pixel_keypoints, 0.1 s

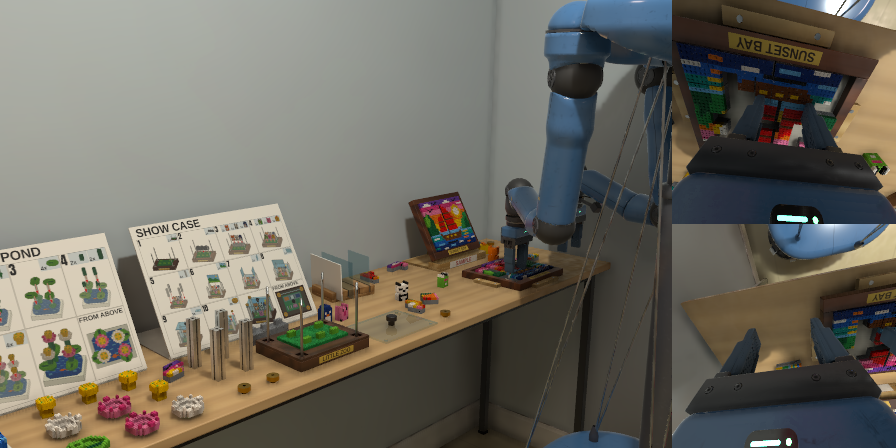R 710 65 2202, 0 98 21, -72 15 -68, 71. L 525 124 2113, 0 98 21, -72 15 -68, 53. Base. Camera 603, 0 -98 -21

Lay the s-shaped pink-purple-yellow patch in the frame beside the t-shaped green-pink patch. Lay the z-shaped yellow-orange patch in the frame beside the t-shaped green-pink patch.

L679501500670564500684557500 B500500500
